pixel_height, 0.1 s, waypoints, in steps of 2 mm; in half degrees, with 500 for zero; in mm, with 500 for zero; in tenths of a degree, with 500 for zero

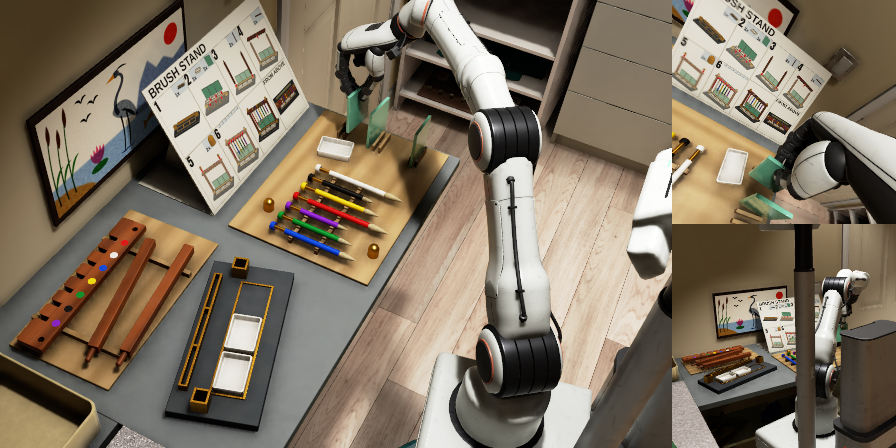R 125 1123 1464, 1 100 0, -83 1 55, 1, tips 21 57 176, 33 80 177, 9 79 177, -14 57 86, -30 57 77. Base. Camera 2159, 5 73 69, 100 -7 0

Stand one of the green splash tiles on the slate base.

R352094527500500501499t504529488i497487494m499486494r500501497l500501498 B500500500
